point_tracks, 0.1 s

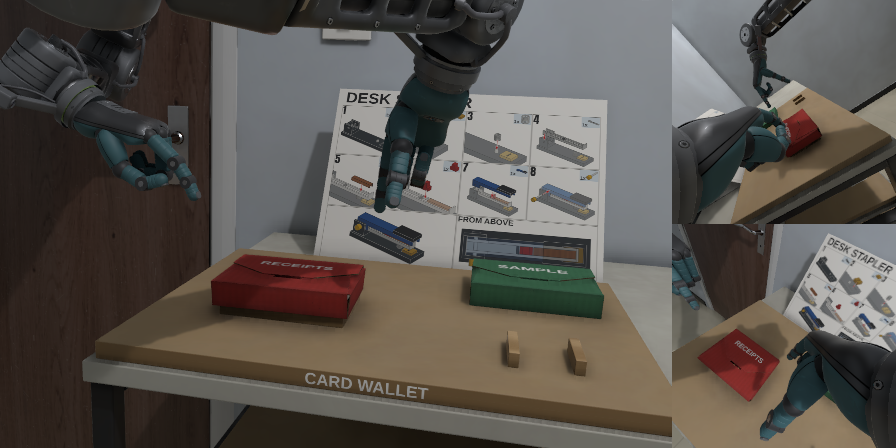R 54 -26 719, -27 96 -4, -4 3 100, 72, tips 15 -12 123, 15 106 124, 6 44 75, -10 41 66. L -221 -24 808, 26 96 13, -94 22 25, 0, tips 32 -78 95, 29 -110 121, 5 -40 63, -10 -38 59. Base. Camera 276, 4 -98 -21
0: (416.0, 91.6, 0.724)
1: (391.2, 196.1, 0.674)
2: (381.2, 201.5, 0.765)
3: (0.015, -0.012, 0.123)
4: (0.015, 0.106, 0.124)
5: (0.006, 0.044, 0.075)
6: (-0.010, 0.041, 0.066)
10: (120.4, 104.7, 0.793)
11: (143.1, 204.7, 0.811)
12: (157.7, 200.9, 0.806)
13: (0.032, -0.078, 0.095)
14: (0.029, -0.110, 0.121)
15: (0.005, -0.040, 0.063)
16: (-0.010, -0.038, 0.059)
base: (0.000, 0.000, 0.000)

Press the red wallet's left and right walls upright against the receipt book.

done
